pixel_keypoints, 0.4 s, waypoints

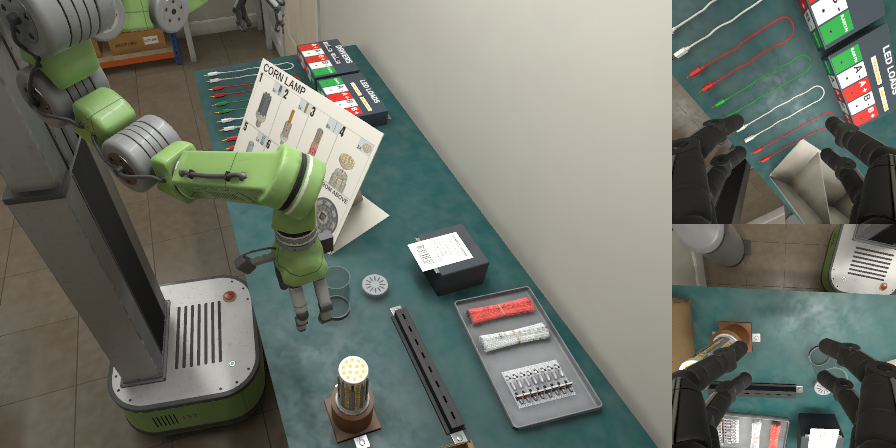R -54 121 815, 1 70 72, -37 -66 65, 69, tips 18 -43 146, 18 42 146, -18 43 147, -18 -43 146. L -202 -550 1390, 10 73 68, 97 8 -23, 80, tips 18 48 147, 18 -48 147, -18 -48 147, -18 48 147. Base. Camera 1656, -1 -69 -72

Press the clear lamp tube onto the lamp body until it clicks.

R498519698508609683490555674t500500500i500500500m500500500r500500500 L418138500445201500408201501t500500500i500499500m500499500r500501500 B500500500
